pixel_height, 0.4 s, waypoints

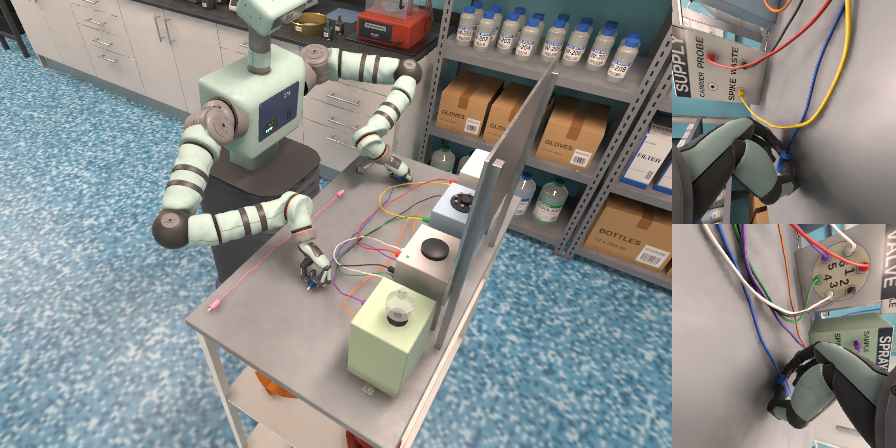R -48 864 692, -26 86 -43, 86 0 -52, 3, tips 15 28 90, 16 49 91, 5 37 58. L 226 864 1144, 24 86 44, -88 1 47, 3, tips 15 -28 89, 16 -50 90, 5 -37 59. Base. Camera 864, 1 68 73, 100 -1 0

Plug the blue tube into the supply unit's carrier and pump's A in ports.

R311285000500501500497t501511495i501490495m500500497 L400178000501501500497t502491496i502509496m500500497 B500500500
